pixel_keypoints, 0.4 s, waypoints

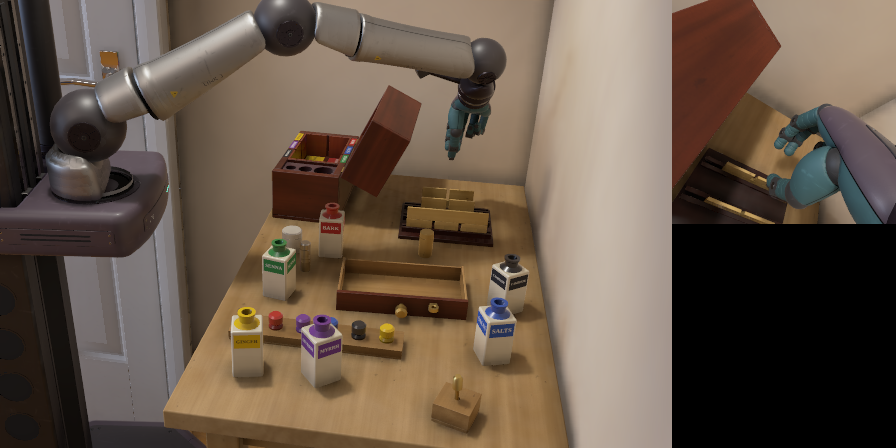R 229 -148 1464, -13 88 46, 18 -43 88, 30, tips 15 25 124, 24 69 125, 6 69 125, -10 40 66, -21 39 59. Base. Camera 667, 3 -89 -45

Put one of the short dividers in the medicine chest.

R627348518614440516614424519t500500500i500500500m500500500r500501499l500500500 B500500500
